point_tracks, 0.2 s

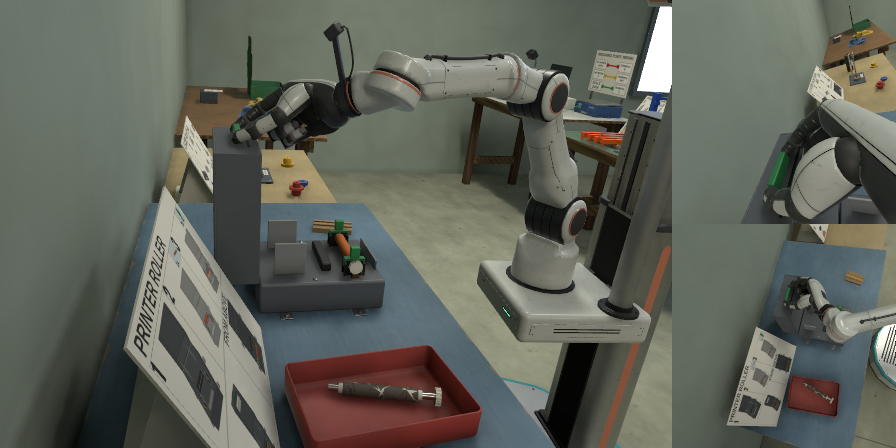R -167 -166 952, -87 49 -1, -22 -38 90, 32, tips 22 30 177, 21 106 178, 9 62 94, -14 58 84, -30 58 76. Camera 527, 7 -93 -37
0: (299.8, 96.7, 0.953)
1: (241.6, 132.8, 0.928)
2: (239.7, 126.2, 0.975)
3: (0.022, 0.030, 0.177)
4: (0.021, 0.106, 0.178)
5: (0.009, 0.062, 0.094)
6: (-0.014, 0.058, 0.084)
7: (-0.030, 0.058, 0.076)

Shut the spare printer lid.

0: (326.0, 95.1, 0.961)
1: (269.8, 132.0, 0.945)
2: (267.6, 127.4, 0.979)
3: (0.022, 0.045, 0.174)
4: (0.023, 0.090, 0.175)
5: (0.009, 0.062, 0.091)
6: (-0.015, 0.059, 0.080)
7: (-0.030, 0.059, 0.073)
